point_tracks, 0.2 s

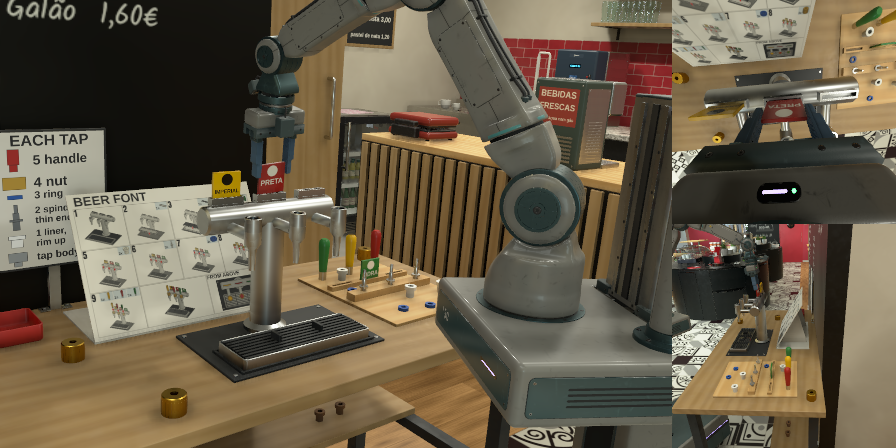R -127 -109 1384, -10 92 39, 78 -17 60, 59. Base. Camera 581, 6 -97 -24
0: (274.6, 108.6, 1.337)
1: (253.7, 170.4, 1.360)
2: (287.1, 165.5, 1.407)
base: (0.000, 0.000, 0.000)

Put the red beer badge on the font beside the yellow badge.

0: (273.5, 108.2, 1.345)
1: (255.4, 170.0, 1.364)
2: (284.5, 166.6, 1.406)
